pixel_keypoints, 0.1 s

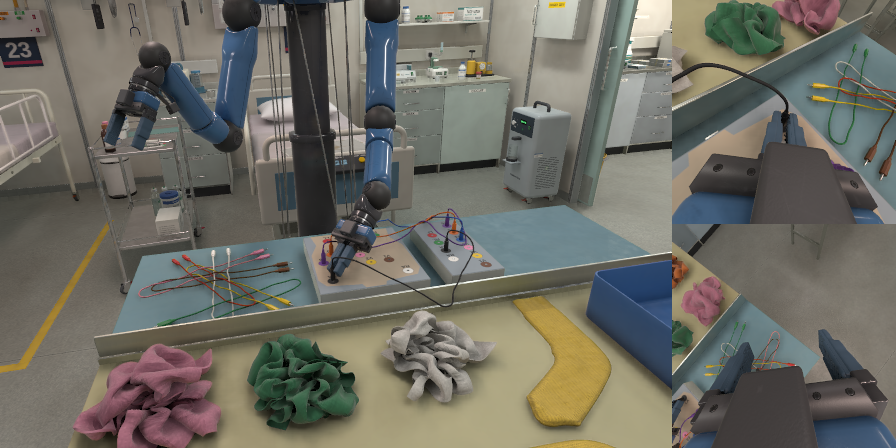R -510 -199 1085, -28 95 -13, -86 -19 47, 94. L -1 108 1084, -47 81 -35, -80 -23 55, 10. Base. Camera 630, -3 -91 -42

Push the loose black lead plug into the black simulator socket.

R306309499304381499274373499 L521512505496571506503575511 B500500500
